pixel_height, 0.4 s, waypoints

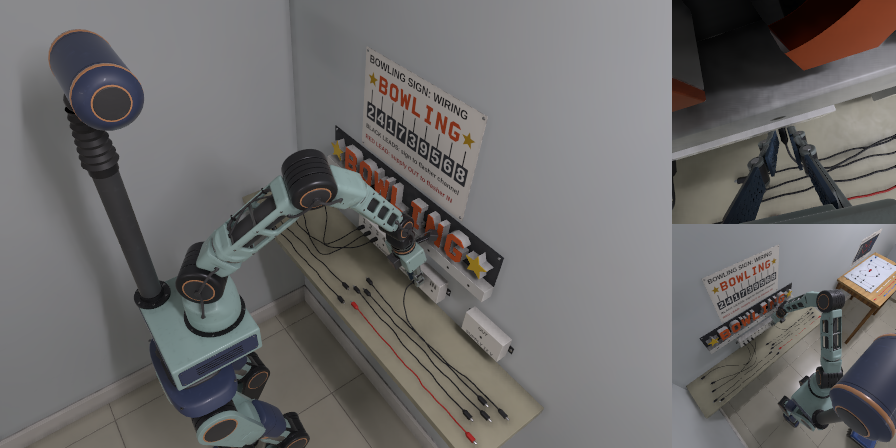R 236 1101 947, 30 94 19, 54 0 -84, 21. Base. Camera 1205, 0 68 73, 100 -1 0

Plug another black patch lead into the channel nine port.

R412272127500495500501 B500500500
